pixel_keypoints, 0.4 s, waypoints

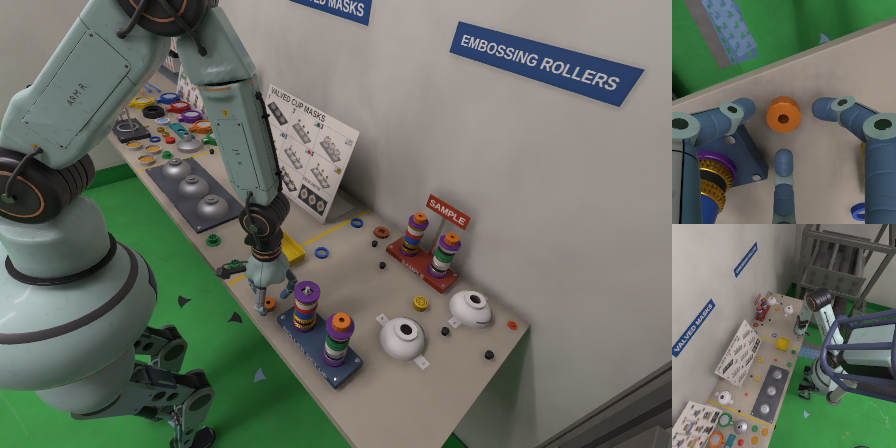R -157 171 770, -11 76 64, 13 -63 77, 55, tips 0 -35 147, 30 18 147, -31 18 147. Base. Camera 678, 11 -76 -65

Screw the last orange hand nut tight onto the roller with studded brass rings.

R431562514428632517436597509t500501500i500500500m501500500 B500500500
